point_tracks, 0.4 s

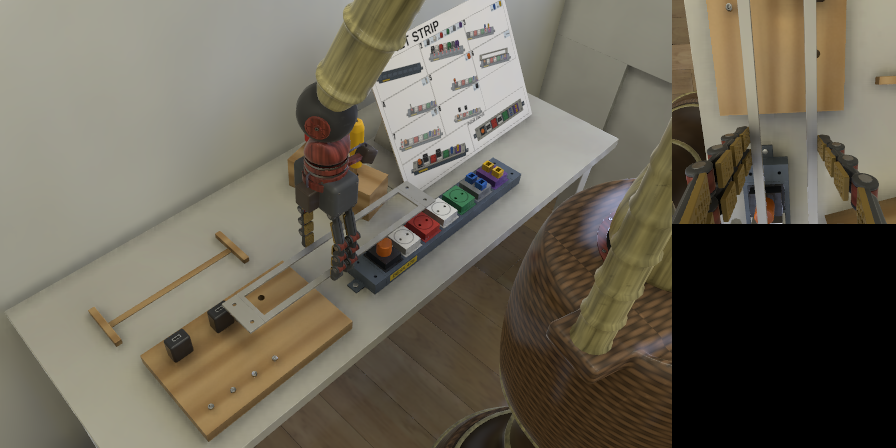R -18 44 1036, -2 70 72, -68 -53 50, 71. Base. Camera 879, 0 -69 -72
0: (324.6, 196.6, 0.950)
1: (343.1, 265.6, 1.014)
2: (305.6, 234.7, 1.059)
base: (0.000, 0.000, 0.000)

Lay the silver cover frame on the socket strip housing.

0: (382.0, 173.6, 0.988)
1: (395.2, 239.8, 1.053)
2: (360.7, 214.0, 1.095)
